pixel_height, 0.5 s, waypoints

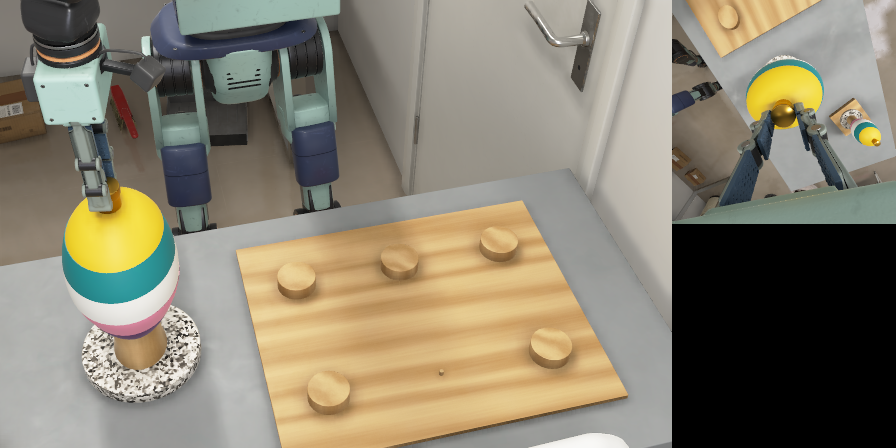R -264 743 797, 0 100 1, 5 1 -100, 32. Base. Camera 1065, 0 71 70, 100 0 0

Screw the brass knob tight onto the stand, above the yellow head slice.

R101182323499621502468 B500500500
